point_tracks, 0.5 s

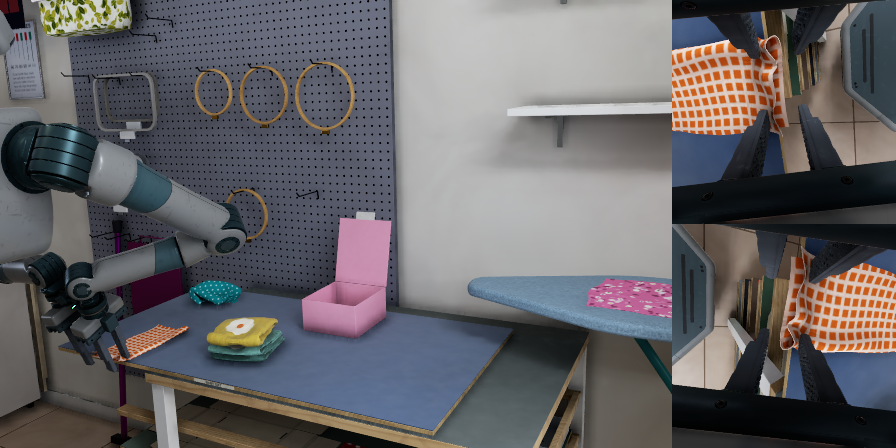R -547 341 1659, 14 81 57, 46 -56 69, 37. L -620 336 1703, 30 87 39, -44 50 -75, 37. Base. Camera 657, -4 -98 -20
0: (101.0, 324.2, 1.591)
1: (109.1, 367.0, 1.639)
2: (124.8, 351.1, 1.679)
10: (73.0, 315.5, 1.656)
11: (86.5, 360.5, 1.682)
12: (102.2, 346.3, 1.724)
base: (0.000, 0.000, 0.000)

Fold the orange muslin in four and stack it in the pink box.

0: (102.2, 323.6, 1.594)
1: (111.9, 364.6, 1.646)
2: (124.2, 352.2, 1.677)
10: (74.2, 315.0, 1.658)
11: (89.4, 358.3, 1.689)
12: (101.7, 347.2, 1.722)
